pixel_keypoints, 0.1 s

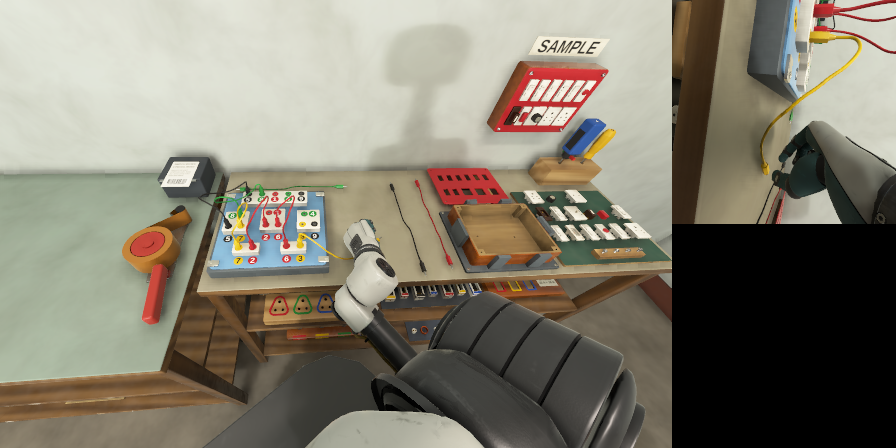R 93 42 678, 54 -4 84, -68 -61 40, 5, tips 15 32 124, 15 61 126, 7 43 74, -9 40 66, -21 39 59. Base. Head -38 46. Camera 578, 5 -64 -77

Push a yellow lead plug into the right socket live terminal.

R509542528535530518531525513t500500500i500500500m500499500r500500500l500500500 B500500500
